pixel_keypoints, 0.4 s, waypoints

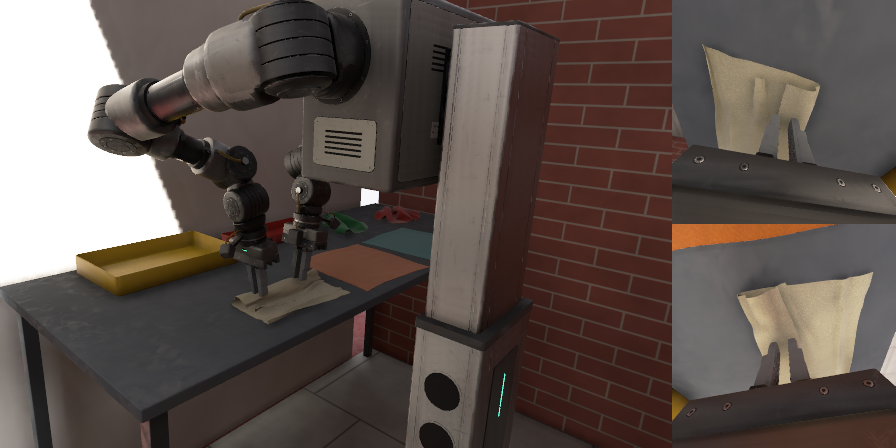R -91 125 1165, -15 98 12, 77 19 -61, 13. L -174 148 1066, 7 93 37, -76 -18 62, 13. Base. Camera 448, 4 -97 -25

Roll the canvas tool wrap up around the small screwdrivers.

R470504500 L416524502 B500500499
